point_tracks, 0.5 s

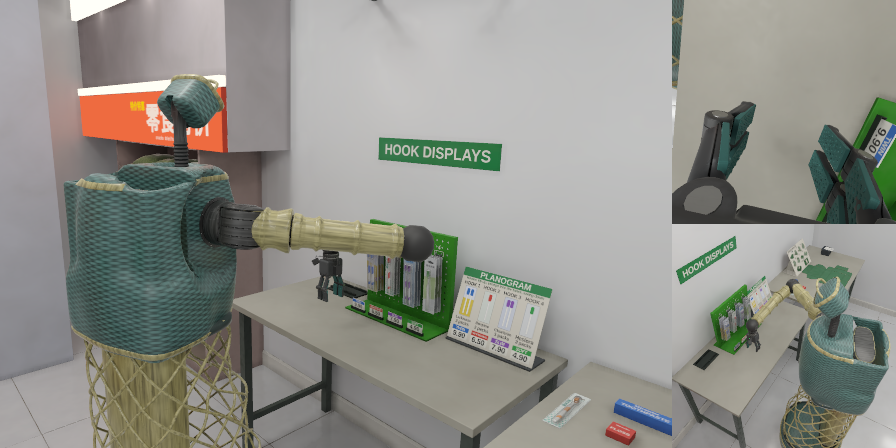R -21 279 1955, -1 98 21, 73 -14 66, 70. Base. Camera 798, 2 -98 -21
0: (329.9, 264.4, 1.929)
1: (321.2, 296.1, 1.925)
2: (338.0, 290.9, 1.985)
base: (0.000, 0.000, 0.000)

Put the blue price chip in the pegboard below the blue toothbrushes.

done
